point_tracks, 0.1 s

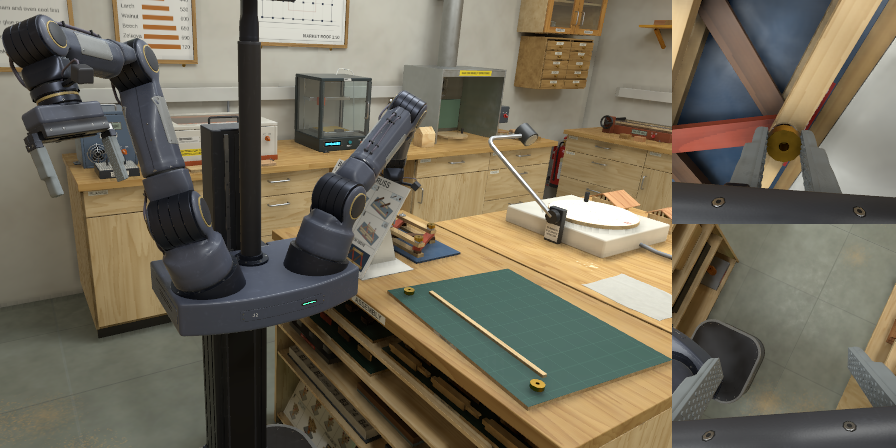R -391 -69 852, 32 94 12, -48 27 -84, 110. L 185 -8 1856, -4 94 33, -60 24 -76, 27. Base. Camera 675, 4 -94 -33
0: (60.3, 106.7, 0.838)
1: (122.0, 172.0, 0.906)
2: (51.1, 188.5, 0.798)
10: (391.2, 187.3, 1.817)
11: (384.9, 222.4, 1.838)
12: (392.1, 219.2, 1.874)
base: (0.000, 0.000, 0.000)

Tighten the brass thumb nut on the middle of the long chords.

0: (60.4, 106.6, 0.837)
1: (122.1, 171.9, 0.906)
2: (51.2, 188.5, 0.798)
10: (391.2, 187.3, 1.816)
11: (383.4, 221.3, 1.847)
12: (393.7, 220.1, 1.864)
